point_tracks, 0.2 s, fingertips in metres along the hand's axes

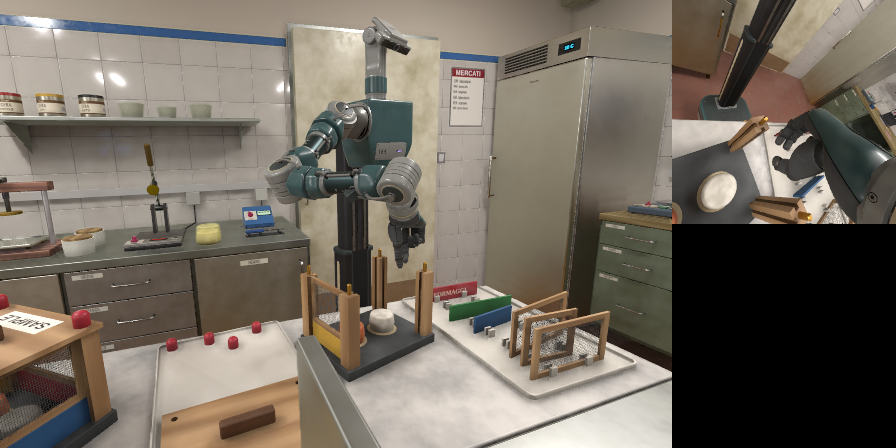R 151 82 817, 7 97 23, 29 -24 93, 16, tips 15 31 125, 24 62 126, 6 62 125, -10 41 66, -22 39 59. Base. Camera 406, -2 -98 -19
0: (398.3, 207.9, 0.790)
1: (398.8, 261.1, 0.801)
2: (400.7, 255.9, 0.834)
3 thumb: (0.015, 0.031, 0.125)
4 index: (0.024, 0.062, 0.126)
5 middle: (0.006, 0.062, 0.125)
6 ring: (-0.010, 0.041, 0.066)
7 little: (-0.022, 0.039, 0.059)
base: (0.000, 0.000, 0.000)

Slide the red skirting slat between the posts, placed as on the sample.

0: (413.1, 210.6, 0.822)
1: (413.9, 261.6, 0.833)
2: (412.7, 256.4, 0.868)
7 little: (-0.021, 0.039, 0.059)
